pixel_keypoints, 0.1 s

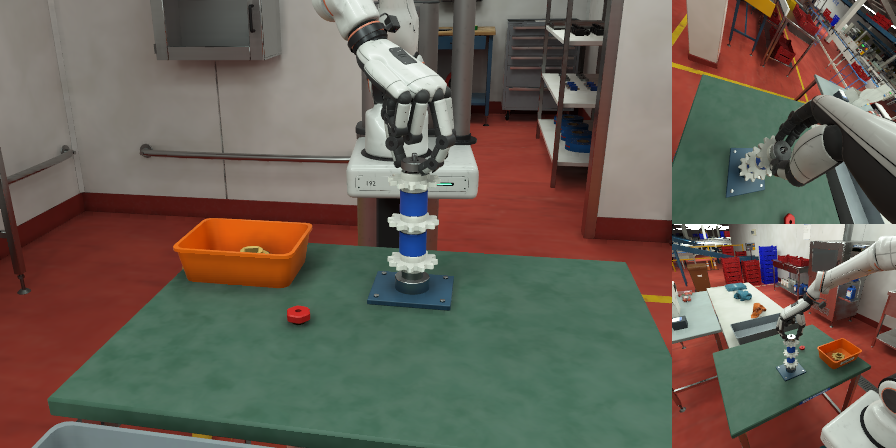R 129 -106 1069, 2 94 35, 74 22 -63, 35, tips 22 38 177, 34 93 178, 9 95 178, -14 61 80, -31 59 72. Base. Camera 517, -2 -94 -35

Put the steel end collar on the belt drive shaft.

R579294501567402497587408505t501502500i499499499m500499500r500500500l501500500 B500500500
